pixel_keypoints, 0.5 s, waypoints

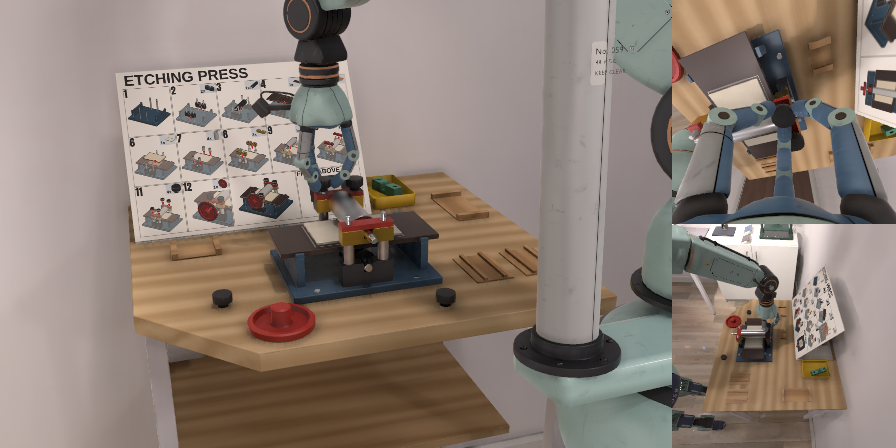R -21 -69 1154, 2 93 36, 54 -32 78, 22, tips 0 -19 145, 17 9 145, -16 10 146. Base. Camera 482, -2 -93 -36

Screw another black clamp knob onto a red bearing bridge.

R483319499477432516494433483t500504498i493498498m505495497 B500500500
